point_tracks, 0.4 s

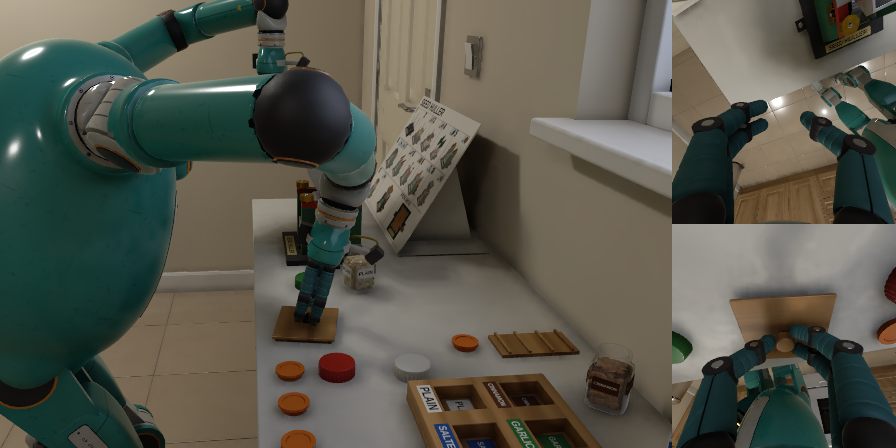R -42 130 982, -26 91 31, -7 31 -95, 16, tips 0 -18 145, 12 15 146, -12 16 147. L -139 -233 1400, -2 95 32, -32 29 -90, 36, tips 0 27 145, 12 -26 147, -12 -26 146. Base. Camera 1284, 2 -95 -32
0: (328.2, 237.3, 0.944)
1: (308.9, 303.5, 0.999)
2: (306.4, 313.7, 0.965)
3: (0.000, -0.018, 0.145)
4: (0.012, 0.015, 0.146)
5: (-0.012, 0.016, 0.147)
10: (270.7, 59.2, 1.362)
11: (266.0, 117.9, 1.375)
12: (276.4, 114.2, 1.425)
13: (0.000, 0.027, 0.145)
14: (0.012, -0.026, 0.147)
15: (-0.012, -0.026, 0.146)
base: (0.000, 0.000, 0.000)

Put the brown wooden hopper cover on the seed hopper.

0: (329.9, 234.1, 0.943)
1: (309.7, 302.5, 0.991)
2: (308.4, 308.2, 0.972)
3: (0.000, -0.004, 0.140)
4: (0.012, 0.004, 0.143)
5: (-0.012, 0.004, 0.143)
10: (270.8, 59.3, 1.362)
11: (266.2, 118.0, 1.375)
12: (276.6, 114.3, 1.425)
